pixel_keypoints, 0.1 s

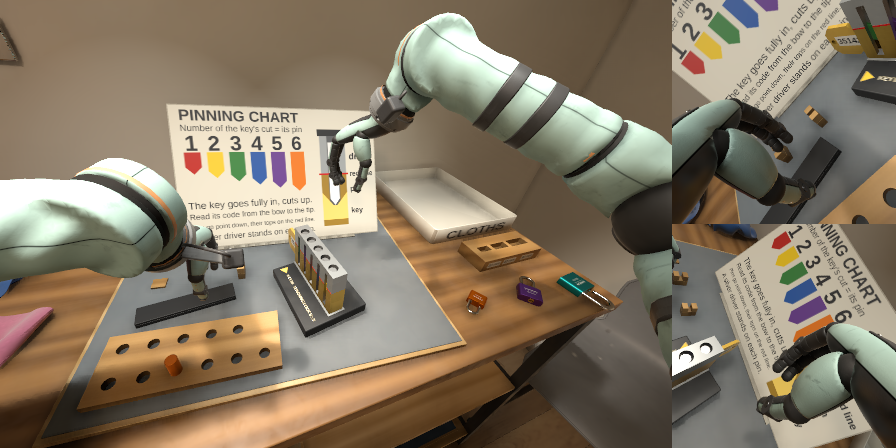R 20 -70 434, -7 87 49, -74 -37 56, 27, tips 12 20 105, 18 59 105, 4 60 106. L -190 79 382, -8 80 59, 21 59 -78, 43, tips 12 -12 105, 18 -67 106, 3 -68 106. Base. Head -16 17. Camera 375, 9 -82 -57

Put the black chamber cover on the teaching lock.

R519319500523443496499429503t500500500i500500500m500500500 L334488523355613517357563517t500500500i500500500m500500500 B500500500
